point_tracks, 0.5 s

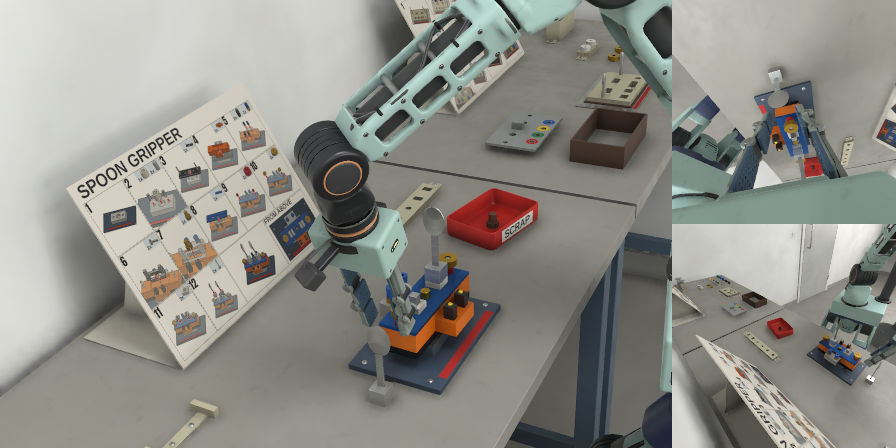R 64 116 1218, 25 66 71, -86 -18 47, 42. Base. Camera 814, -8 -87 -48
0: (363.7, 254.0, 1.132)
1: (406.2, 318.9, 1.203)
2: (363.9, 307.9, 1.232)
base: (0.000, 0.000, 0.000)

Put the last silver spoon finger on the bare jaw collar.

0: (355.9, 310.4, 1.141)
1: (398.1, 371.9, 1.211)
2: (356.1, 359.9, 1.240)
